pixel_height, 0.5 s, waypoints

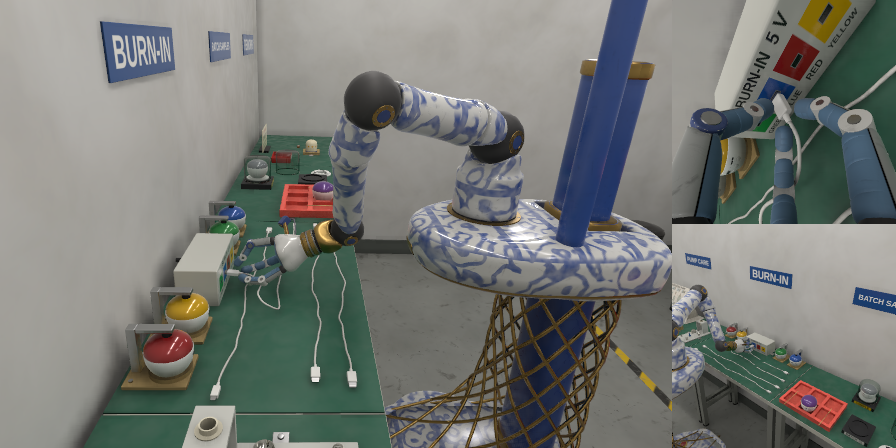R -189 485 918, -91 41 -4, 41 91 2, 23, tips 0 -19 147, 17 10 147, -17 10 147. Base. Camera 535, 1 37 93, 100 -4 0

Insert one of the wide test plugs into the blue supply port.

R244269049500501503496t500504500i497498500m503498500 B500500500
